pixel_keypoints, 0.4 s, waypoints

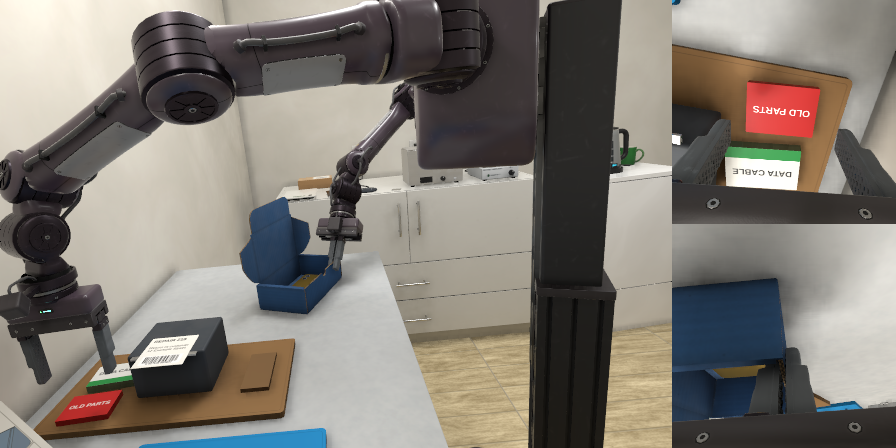R -5 103 1011, -16 91 -37, 92 0 -38, 3. L -386 215 601, 10 96 26, -99 13 -8, 84. Base. Camera 1227, -10 -96 -26

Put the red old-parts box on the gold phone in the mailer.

R504495500494559499500560502 L222620508208736507280721508 B500500500
